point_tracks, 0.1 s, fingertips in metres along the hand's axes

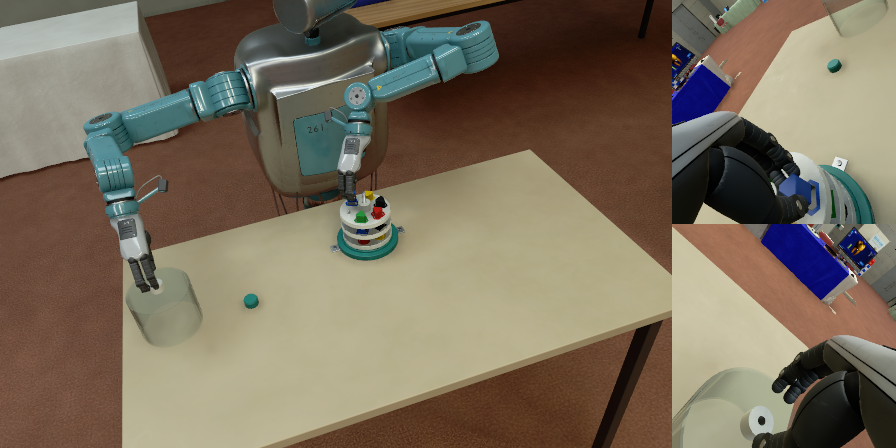R -390 108 1164, 11 76 64, 22 60 -76, 42, tips 15 18 124, 24 76 126, 6 75 126. L 37 -81 1353, 10 76 64, 24 -64 73, 16, tips 15 -32 124, 24 -62 125, 6 -63 124. Base. Camera 941, -10 -76 -64
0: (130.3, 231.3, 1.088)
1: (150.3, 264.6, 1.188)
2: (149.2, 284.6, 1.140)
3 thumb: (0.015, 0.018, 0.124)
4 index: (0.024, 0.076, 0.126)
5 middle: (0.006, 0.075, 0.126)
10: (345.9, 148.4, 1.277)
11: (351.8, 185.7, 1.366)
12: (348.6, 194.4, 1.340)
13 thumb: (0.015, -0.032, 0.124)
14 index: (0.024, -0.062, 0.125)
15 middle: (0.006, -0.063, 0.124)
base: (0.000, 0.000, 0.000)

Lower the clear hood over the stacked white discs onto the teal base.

0: (132.5, 234.4, 1.094)
1: (152.1, 267.1, 1.194)
2: (151.2, 287.3, 1.147)
5 middle: (0.006, 0.076, 0.126)
10: (346.9, 149.5, 1.280)
11: (351.7, 188.8, 1.363)
12: (349.8, 193.9, 1.348)
13 thumb: (0.017, -0.045, 0.120)
14 index: (0.023, -0.055, 0.123)
15 middle: (0.006, -0.056, 0.122)
